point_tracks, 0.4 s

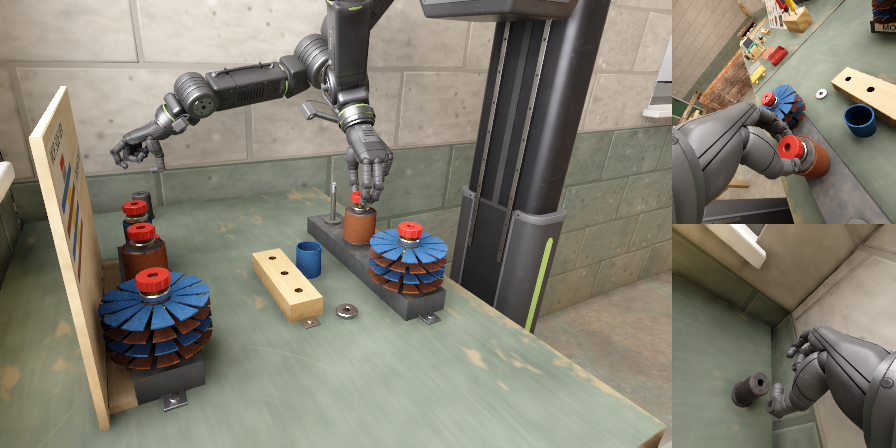R -410 -108 872, -22 90 37, -97 -17 -17, 26, tips 13 13 90, 13 66 91, 5 36 63, -9 33 56, -18 33 50. L 44 -51 725, -4 92 39, -45 -36 82, 28, tips 12 -18 104, 20 -59 106, 6 -58 106, -9 -36 47, -18 -35 43. Base. Camera 358, 4 -92 -39
0: (140.5, 113.2, 0.828)
1: (149.0, 173.1, 0.875)
2: (126.0, 169.0, 0.868)
3: (0.013, 0.013, 0.090)
4: (0.013, 0.066, 0.091)
5: (0.005, 0.036, 0.063)
6: (-0.009, 0.033, 0.056)
7: (-0.018, 0.033, 0.050)
10: (365.2, 123.0, 0.678)
11: (354.0, 189.4, 0.744)
12: (367.8, 197.8, 0.705)
13: (0.012, -0.018, 0.104)
14: (0.020, -0.059, 0.106)
15: (0.006, -0.058, 0.106)
16: (-0.009, -0.036, 0.047)
17: (-0.018, -0.035, 0.043)
base: (0.000, 0.000, 0.000)

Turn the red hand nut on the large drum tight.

0: (140.6, 113.3, 0.828)
1: (149.1, 173.2, 0.876)
2: (126.0, 169.0, 0.868)
10: (365.3, 122.1, 0.680)
11: (345.7, 190.9, 0.731)
12: (375.7, 194.2, 0.721)
13: (0.013, -0.016, 0.104)
14: (0.020, -0.061, 0.106)
15: (0.005, -0.061, 0.106)
